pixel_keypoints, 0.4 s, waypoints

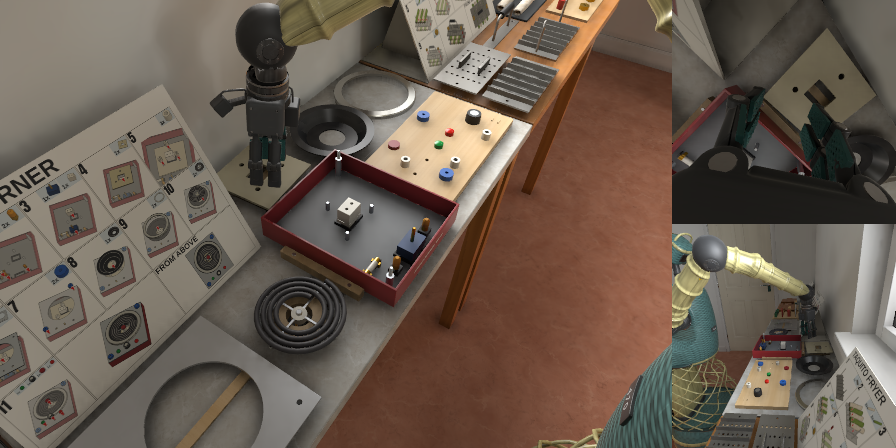R -116 -103 865, -9 67 73, 4 -73 68, 59. Camera 664, 1 -67 -74

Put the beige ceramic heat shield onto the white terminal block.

R393323531383423538410386529
